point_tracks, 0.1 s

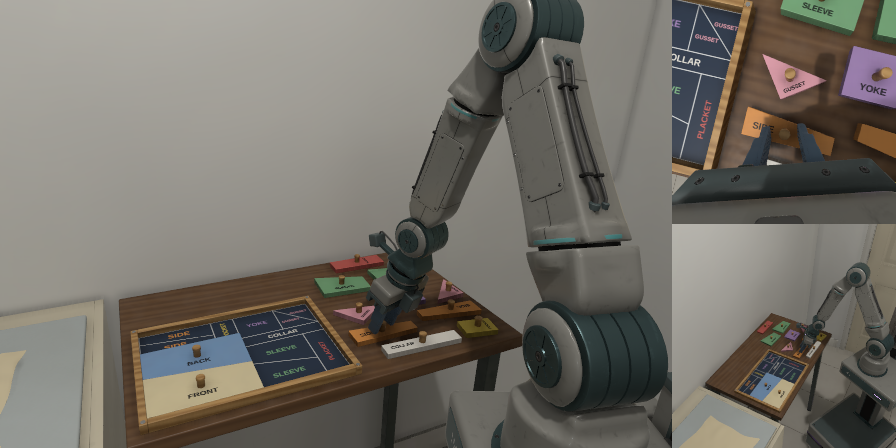R 91 192 954, -24 78 58, 74 -24 63, 36. Base. Camera 554, 2 -93 -36
0: (401.3, 277.5, 0.884)
1: (371.8, 326.5, 0.936)
2: (391.2, 316.1, 0.971)
base: (0.000, 0.000, 0.000)

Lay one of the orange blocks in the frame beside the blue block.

0: (401.1, 277.5, 0.884)
1: (378.1, 323.2, 0.947)
2: (385.1, 319.5, 0.960)
